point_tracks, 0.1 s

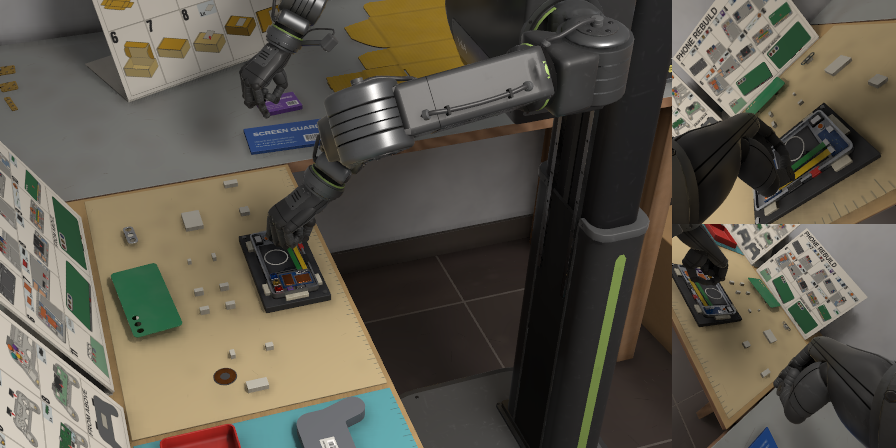R -120 -193 1815, 0 79 61, -77 39 -50, 0, tips 18 37 68, 15 40 104, 6 36 63, -9 34 55, -19 33 50. L -72 35 1659, 1 79 61, 93 -22 28, 0, tips 14 -34 90, 16 -42 91, 5 -36 57, -8 -34 51, -18 -33 46. Base. Camera 1084, 0 -79 -61
0: (262.1, 49.1, 1.742)
1: (269.8, 109.3, 1.820)
2: (260.5, 113.2, 1.810)
3: (0.018, 0.037, 0.068)
4: (0.015, 0.040, 0.104)
5: (0.006, 0.036, 0.063)
6: (-0.009, 0.034, 0.055)
7: (-0.019, 0.033, 0.050)
10: (286.6, 183.2, 1.585)
11: (295.3, 243.9, 1.661)
12: (283.3, 246.8, 1.656)
13: (0.014, -0.034, 0.090)
14: (0.016, -0.042, 0.091)
15: (0.005, -0.036, 0.057)
16: (-0.008, -0.034, 0.051)
17: (-0.018, -0.033, 0.046)
base: (0.000, 0.000, 0.000)

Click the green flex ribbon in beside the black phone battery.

4: (0.015, 0.040, 0.105)
10: (287.3, 185.8, 1.590)
11: (296.0, 246.2, 1.666)
12: (283.8, 249.1, 1.660)
13: (0.016, -0.044, 0.085)
14: (0.018, -0.033, 0.085)
15: (0.005, -0.036, 0.054)
16: (-0.008, -0.034, 0.049)
17: (-0.018, -0.033, 0.044)
